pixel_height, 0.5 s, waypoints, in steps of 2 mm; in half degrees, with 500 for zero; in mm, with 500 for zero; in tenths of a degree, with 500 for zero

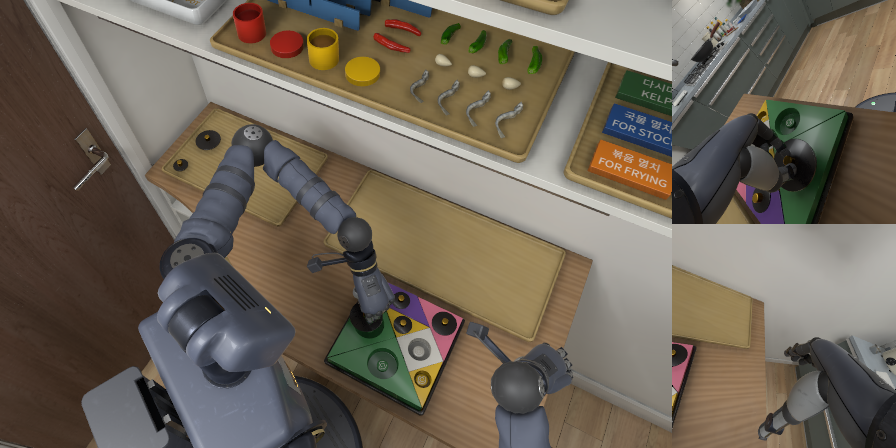R 317 967 249, 0 100 0, 84 0 55, 96, tips 15 -12 123, 21 106 124, 4 106 125, -13 107 122, -28 104 102. L 34 1133 432, -1 100 0, -40 -1 92, 3, tips 15 -33 124, 16 -57 125, 6 -45 62, -10 -43 56, -22 -42 51. Base. Camera 2043, -3 86 51, 100 3 0

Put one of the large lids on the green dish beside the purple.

R524372539t500500500 L369316452500501499497t501489497i502510497m500500500r500501500l501500500 B500500500
